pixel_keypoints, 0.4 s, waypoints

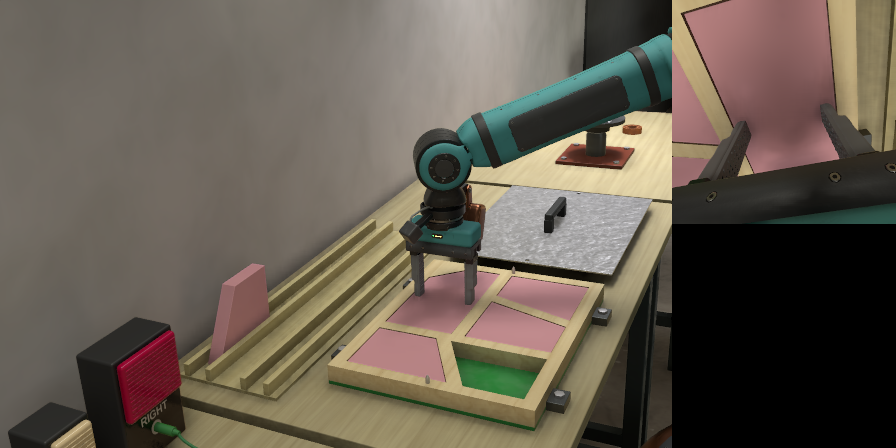R 176 110 1390, 6 93 35, -88 -12 47, 76. Base. Camera 646, -6 -93 -36

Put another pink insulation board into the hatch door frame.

R600475492630583495573574490
